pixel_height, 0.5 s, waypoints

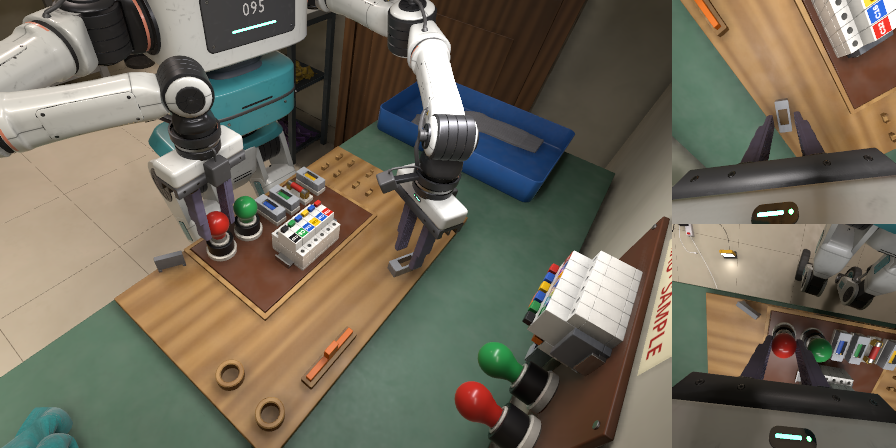R -174 513 455, 0 100 0, 60 0 80, 43. L 181 553 442, 0 100 -1, -44 1 90, 38. Base. Camera 613, 6 74 67, 100 -8 0

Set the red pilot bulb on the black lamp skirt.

R216224098500634500495 L408252060 B500500500
